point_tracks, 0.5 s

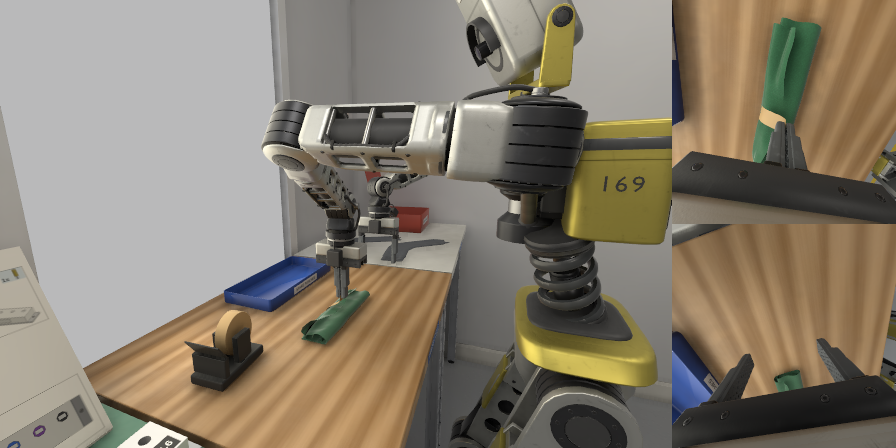R 124 100 1002, -2 100 9, 90 6 -44, 88. L 15 162 800, 2 98 20, 89 7 -44, 1. Base. Camera 386, -3 -98 -20
0: (377.9, 216.3, 0.991)
1: (359.7, 254.5, 1.026)
2: (394.0, 258.3, 0.979)
10: (340.1, 242.3, 0.775)
11: (345.2, 291.7, 0.795)
12: (337.2, 290.2, 0.805)
base: (0.000, 0.000, 0.000)

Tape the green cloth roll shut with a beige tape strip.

10: (348.4, 257.3, 0.774)
11: (356.4, 306.9, 0.791)
12: (342.4, 304.2, 0.807)
